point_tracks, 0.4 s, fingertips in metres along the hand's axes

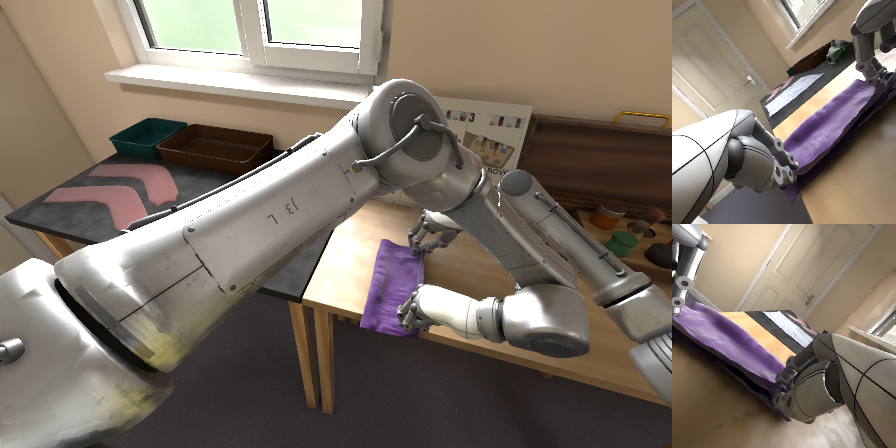R 200 62 726, -33 67 67, -93 -35 -11, 0, tips 18 47 133, 26 59 135, 6 56 134, -11 46 60. L 146 187 582, -30 60 74, 83 54 -10, 0, tips 18 -46 135, 28 -54 136, 3 -51 135, -11 -46 60. Base. Head 17 41. Camera 549, 0 -75 -66
0: (447.9, 214.7, 0.645)
1: (422.4, 250.4, 0.727)
2: (414.9, 247.5, 0.724)
3 thumb: (0.018, 0.047, 0.133)
4 index: (0.026, 0.059, 0.135)
5 middle: (0.006, 0.056, 0.134)
6 ring: (-0.011, 0.046, 0.060)
10: (447.0, 293.7, 0.493)
11: (415.6, 323.5, 0.581)
12: (406.6, 317.5, 0.583)
13 thumb: (0.018, -0.046, 0.135)
14 index: (0.028, -0.054, 0.136)
15 middle: (0.003, -0.051, 0.135)
16 ring: (-0.011, -0.046, 0.060)
base: (0.000, 0.000, 0.000)
head: (0.299, 0.722)

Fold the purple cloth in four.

0: (445.6, 213.7, 0.645)
1: (421.2, 249.8, 0.727)
2: (412.0, 246.3, 0.724)
3 thumb: (0.017, 0.040, 0.134)
4 index: (0.025, 0.060, 0.135)
5 middle: (0.007, 0.061, 0.135)
6 ring: (-0.011, 0.043, 0.071)
10: (444.0, 291.8, 0.494)
11: (412.9, 321.7, 0.582)
12: (404.0, 315.7, 0.584)
13 thumb: (0.018, -0.046, 0.134)
14 index: (0.026, -0.056, 0.136)
15 middle: (0.006, -0.054, 0.135)
16 ring: (-0.011, -0.045, 0.069)
